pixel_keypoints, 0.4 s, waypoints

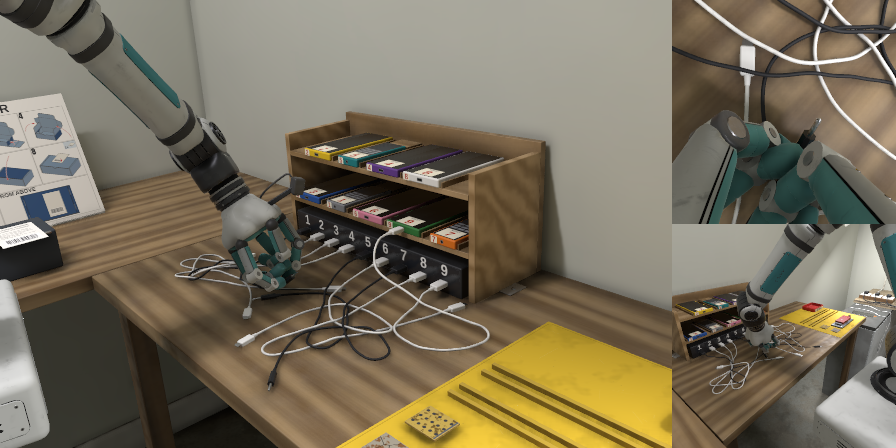R -74 90 1030, 55 83 9, -75 54 -38, 6, tips 0 -1 133, -21 7 90, 10 16 132, 13 4 114, 10 -7 115. Base. Camera 459, -7 -94 -34

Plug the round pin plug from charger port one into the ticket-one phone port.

R425481498461581497444593497t500507493i501499503m498497498r499494495l502506494 B500500500
